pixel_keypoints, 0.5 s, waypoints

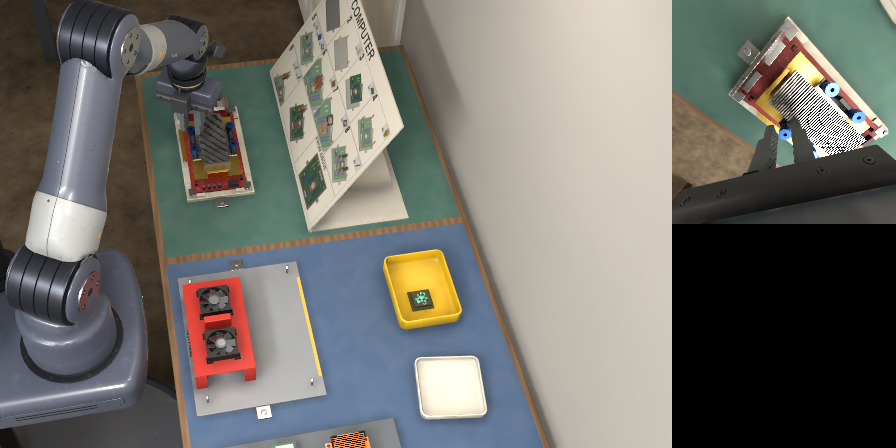R -276 -189 1855, -6 60 80, 95 28 -14, 20. Base. Camera 2269, 6 -59 -80

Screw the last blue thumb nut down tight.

R349286499345362493361345506 B500500500
